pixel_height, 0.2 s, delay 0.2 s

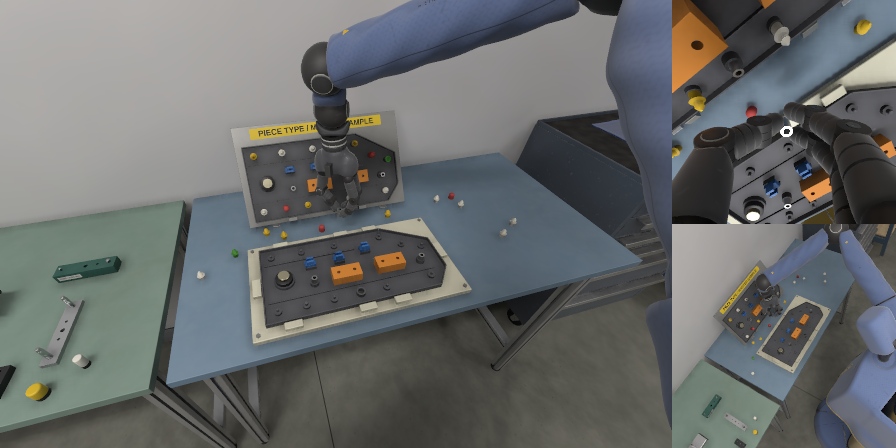R 9 514 619, 7 100 -3, 91 -8 -40, 2, tips 0 -12 177, 15 9 177, -15 17 179. Head -2 43. Camera 595, 0 69 73, 100 0 0

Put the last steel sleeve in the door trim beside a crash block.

R346227083499495499498t500504499i500500500m500494498
